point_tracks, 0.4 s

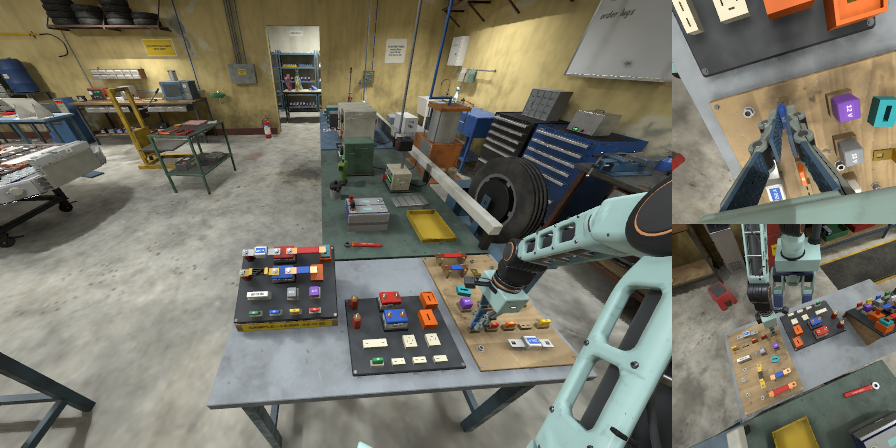R 431 296 675, 0 80 60, -6 -59 80, 8. Base. Camera 691, 0 -81 -59
0: (494.7, 297.2, 0.604)
1: (480.5, 325.8, 0.664)
2: (475.3, 317.1, 0.686)
base: (0.000, 0.000, 0.000)

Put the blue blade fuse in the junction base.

0: (475.7, 301.4, 0.572)
1: (461.8, 329.7, 0.635)
2: (458.3, 323.0, 0.651)
